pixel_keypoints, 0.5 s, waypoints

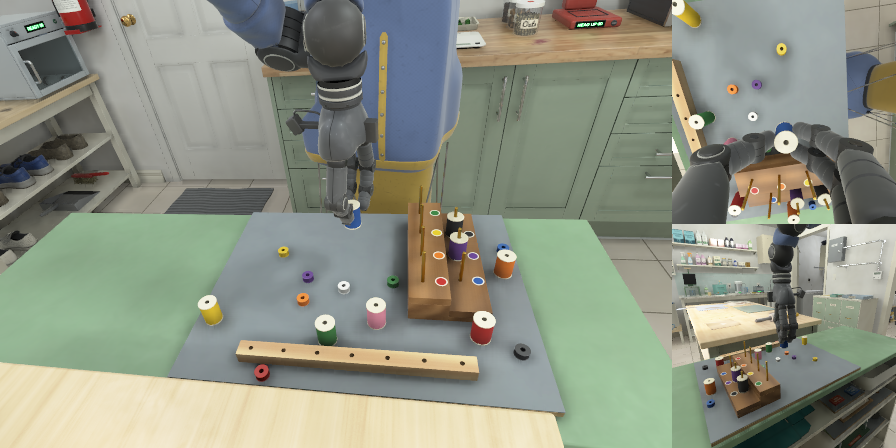R 25 -31 636, 10 77 63, 34 -62 70, 19, tips 0 -22 176, 15 20 178, -15 19 177. Camera 509, -9 -79 -61

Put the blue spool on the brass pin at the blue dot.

R605356362597476385599462372t500513495i500488496m500491497
